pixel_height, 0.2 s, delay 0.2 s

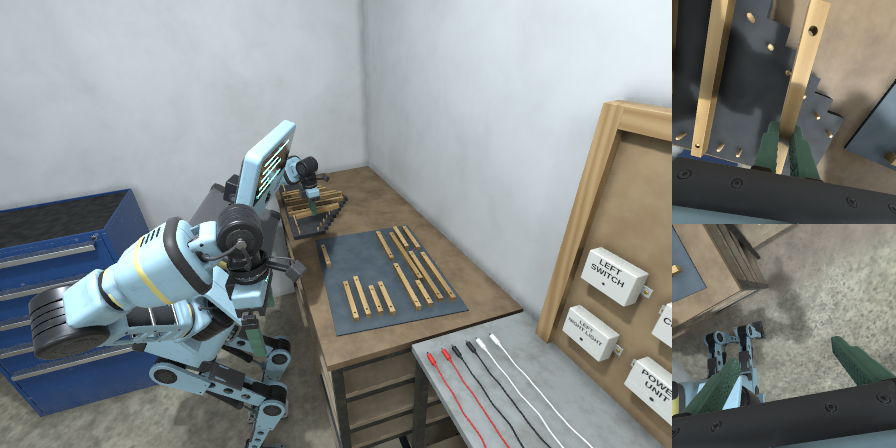R -176 475 465, 0 100 0, 4 0 -100, 110. L -158 687 1313, 0 100 0, 38 0 -93, 14. Base. Camera 759, -4 50 87, 100 8 0

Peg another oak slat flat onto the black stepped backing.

R264323284500500500500 L306210060500514500486 B500500500
